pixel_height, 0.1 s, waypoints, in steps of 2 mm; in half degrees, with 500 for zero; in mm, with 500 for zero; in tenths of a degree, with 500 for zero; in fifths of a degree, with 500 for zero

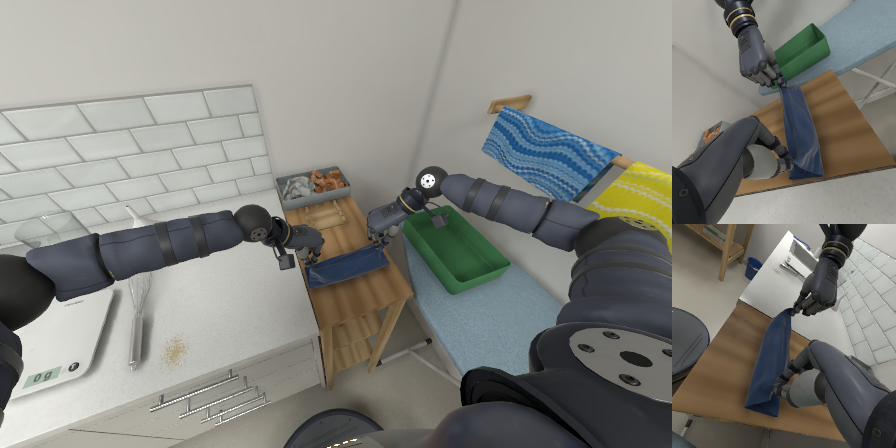R 121 518 421, 0 100 0, -99 0 -14, 0, tips 14 39 125, 17 50 125, 6 45 63, -10 43 56, -22 42 51. L -65 517 364, 1 100 0, -82 1 -57, 0, tips 13 -39 126, 17 -50 125, 7 -45 63, -10 -43 56, -22 -42 51. Base. Head -20 46. Camera 1512, 0 72 70, 100 0 0

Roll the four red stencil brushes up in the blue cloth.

R374239495500498500500t503525489i504476488m500499501r500500500l501499501 L309254496500501500501t505471489i505523489m500500500r500500500l501501500 B500500501 E499500
